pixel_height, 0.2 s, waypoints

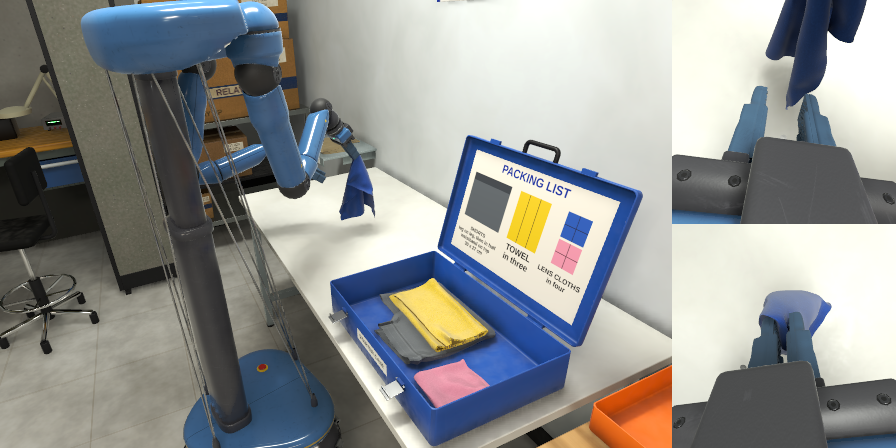R 30 513 1656, 46 83 29, 50 2 -86, 11. L -99 606 1694, 80 60 9, 5 8 -100, 30. Base. Camera 850, -3 43 90, 100 7 0

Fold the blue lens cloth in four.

R352153338502502500495 L319179240493493496500 B500500500
